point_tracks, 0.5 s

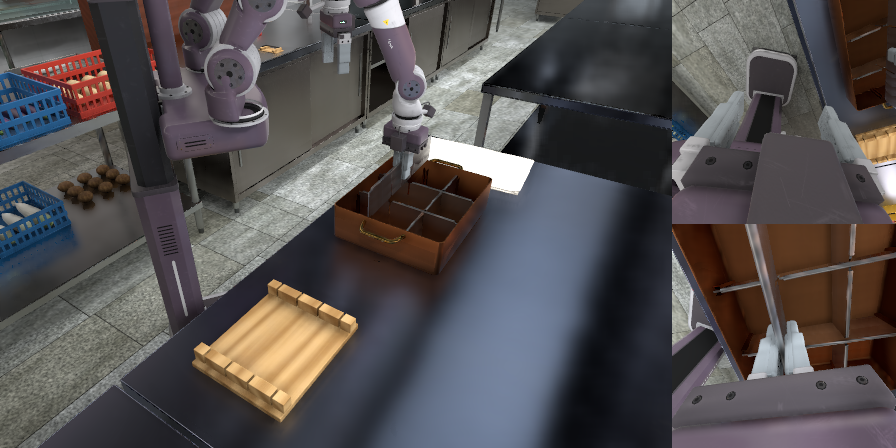R 162 -128 1147, 0 79 61, 84 33 -44, 10. L -2 -413 1196, -1 82 57, 38 53 -76, 94. Base. Camera 685, 1 -82 -57
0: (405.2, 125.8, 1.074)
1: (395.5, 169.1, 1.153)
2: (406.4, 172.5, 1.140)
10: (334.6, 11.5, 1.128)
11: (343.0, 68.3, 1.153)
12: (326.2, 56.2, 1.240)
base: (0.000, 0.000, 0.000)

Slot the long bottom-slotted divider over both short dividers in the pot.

0: (405.4, 128.6, 1.081)
1: (396.8, 172.7, 1.155)
2: (404.1, 175.1, 1.146)
10: (334.4, 11.5, 1.127)
11: (342.9, 68.3, 1.153)
12: (326.2, 56.2, 1.240)
